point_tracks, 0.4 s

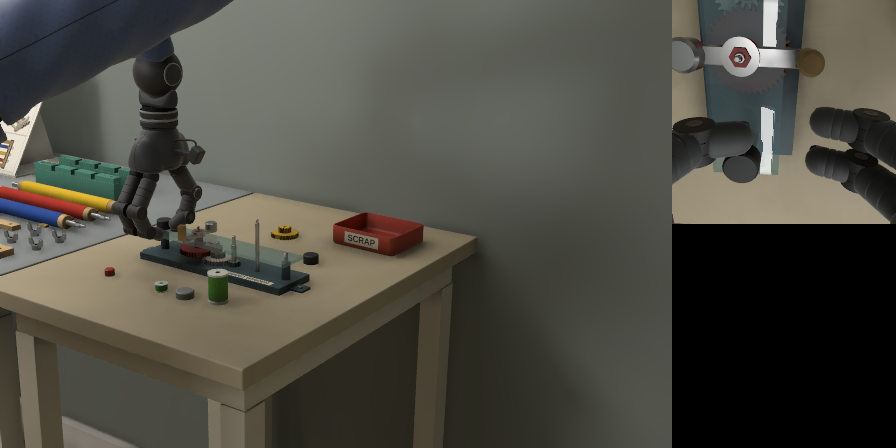R -285 15 1513, -3 96 29, -55 22 -80, 37, tips 0 -33 160, 15 26 160, -15 27 160. Base. Camera 506, 2 -96 -29
0: (159.3, 160.7, 1.479)
1: (173.3, 228.2, 1.536)
2: (149.0, 236.2, 1.491)
3: (0.000, -0.033, 0.160)
4: (0.015, 0.026, 0.160)
5: (-0.015, 0.027, 0.160)
base: (0.000, 0.000, 0.000)

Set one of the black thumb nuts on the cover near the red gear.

0: (163.2, 155.9, 1.516)
1: (175.6, 222.3, 1.571)
2: (154.4, 229.2, 1.529)
3: (0.000, -0.027, 0.159)
base: (0.000, 0.000, 0.001)
